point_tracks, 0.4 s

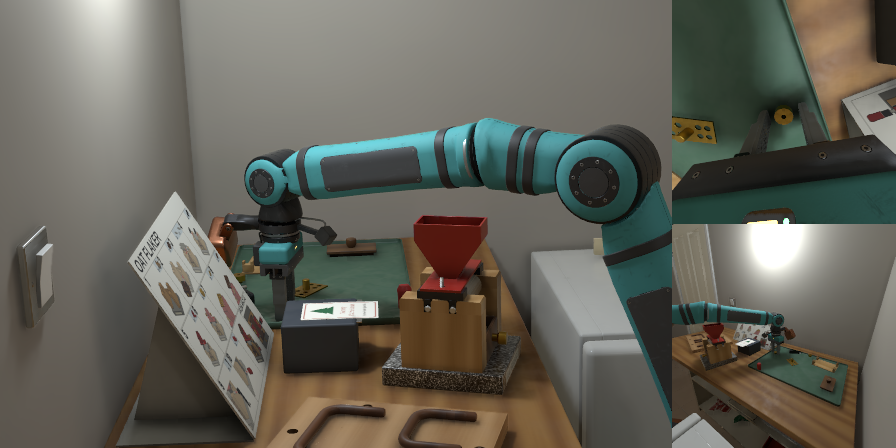R -85 141 1868, 5 97 25, -20 26 -95, 40. Base. Camera 616, -5 -97 -25
0: (279.9, 238.2, 1.838)
1: (288.6, 301.7, 1.896)
2: (279.7, 313.4, 1.840)
base: (0.000, 0.000, 0.000)

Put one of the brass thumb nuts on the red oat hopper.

0: (279.4, 234.1, 1.837)
1: (286.1, 300.5, 1.882)
2: (281.4, 306.6, 1.852)
